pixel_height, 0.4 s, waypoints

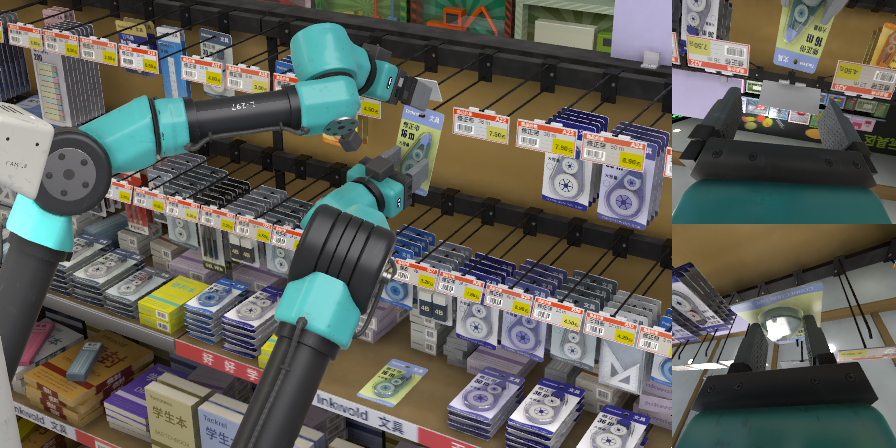R 95 729 1688, 65 -18 74, -76 -17 63, 46. L 73 583 1638, 57 50 65, -76 0 65, 94. Camera 1187, -1 44 90, 100 3 0

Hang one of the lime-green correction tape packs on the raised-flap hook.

R408163458500500500494 L394089604499500501500
